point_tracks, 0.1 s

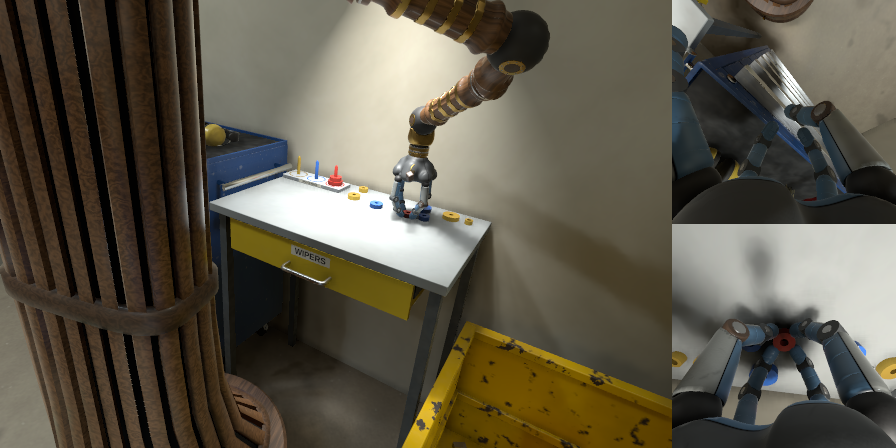R 229 -42 1265, -8 91 41, -43 -40 81, 30, tips 0 -24 179, 25 0 180, 0 25 180, -25 0 179. L -578 -272 1239, -8 91 41, -42 34 -84, 20, tips 0 14 179, 140 0 161, 0 -26 179, -45 0 179. Base. Camera 1342, 8 -91 -41
0: (413.6, 173.5, 1.216)
1: (412.0, 212.9, 1.245)
2: (402.8, 206.9, 1.286)
3: (0.000, -0.024, 0.179)
4: (0.025, 0.000, 0.180)
5: (0.000, 0.025, 0.180)
6: (-0.025, 0.000, 0.179)
10: (143.8, 94.8, 1.189)
11: (142.9, 136.1, 1.222)
12: (153.5, 134.0, 1.255)
13: (0.000, 0.014, 0.179)
14: (0.140, 0.000, 0.161)
15: (0.000, -0.026, 0.179)
16: (-0.045, 0.000, 0.179)
base: (0.000, 0.000, 0.000)

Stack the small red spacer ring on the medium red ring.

0: (413.6, 173.7, 1.216)
1: (410.4, 212.1, 1.252)
2: (404.4, 208.1, 1.279)
3: (0.000, -0.014, 0.174)
4: (0.009, 0.000, 0.171)
5: (0.000, 0.010, 0.171)
6: (-0.011, 0.000, 0.172)
10: (143.8, 94.7, 1.189)
11: (142.9, 136.1, 1.222)
12: (153.6, 134.0, 1.255)
15: (0.000, -0.025, 0.179)
16: (-0.045, 0.000, 0.180)
